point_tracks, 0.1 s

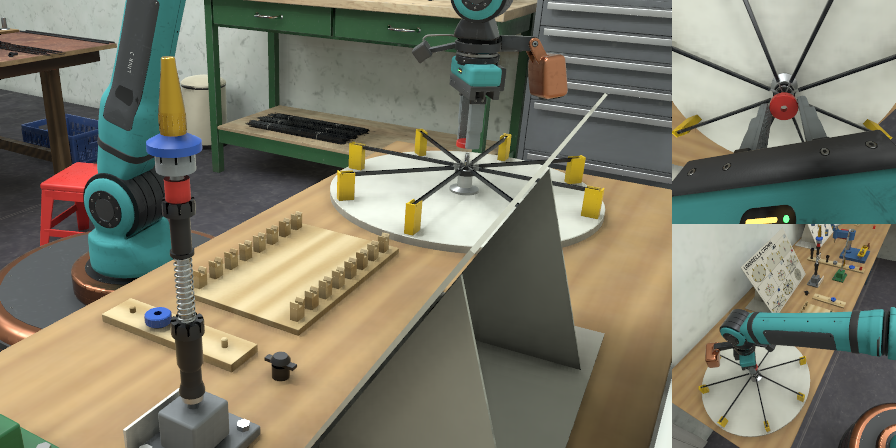R 213 -139 1123, -2 92 39, -12 -39 91, 35. Camera 403, 2 -92 -39
0: (475.1, 60.9, 1.076)
1: (472.7, 141.2, 1.098)
2: (462.6, 131.7, 1.148)

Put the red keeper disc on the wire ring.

0: (475.8, 65.0, 1.080)
1: (473.2, 144.6, 1.104)
2: (464.0, 135.6, 1.150)
